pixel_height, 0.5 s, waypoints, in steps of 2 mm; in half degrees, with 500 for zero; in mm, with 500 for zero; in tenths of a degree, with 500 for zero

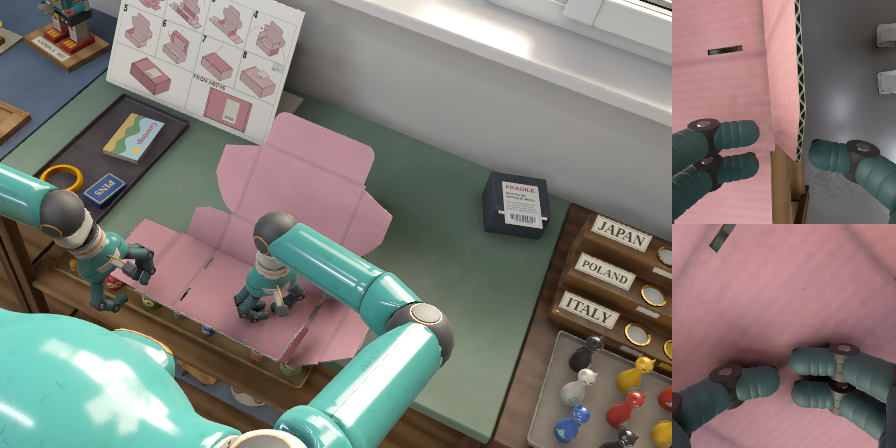R 3 1102 687, -1 100 0, -94 -1 -33, 6, tips 0 -11 126, 12 11 127, -12 12 127. L -240 1075 697, 36 93 4, -52 24 -82, 30, tips 0 24 129, 12 -23 131, -12 -23 130. Base. Camera 1861, 9 77 63, 99 -11 0

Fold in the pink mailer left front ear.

R270314375499500500507t500497503i500503504m500503503 L161285396513533503499t500500500i500499500m500500500 B500500500
